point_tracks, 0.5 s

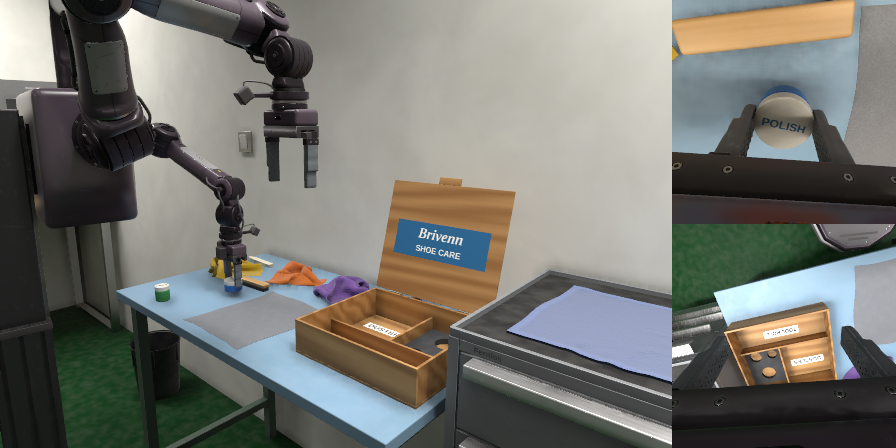R -82 -84 871, 0 98 21, -62 -17 77, 110. L -317 175 1476, 1 98 21, 62 16 -77, 53. Base. Camera 523, 0 -98 -21
0: (288.8, 109.2, 0.846)
1: (310.9, 180.3, 0.821)
2: (271.9, 173.8, 0.921)
10: (230.2, 242.0, 1.451)
11: (237.8, 282.7, 1.447)
12: (227.0, 276.8, 1.504)
base: (0.000, 0.000, 0.000)

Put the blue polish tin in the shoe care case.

0: (288.5, 109.2, 0.846)
1: (310.7, 180.3, 0.821)
2: (271.7, 173.8, 0.921)
10: (228.6, 213.4, 1.432)
11: (235.3, 254.1, 1.434)
12: (226.3, 250.0, 1.480)
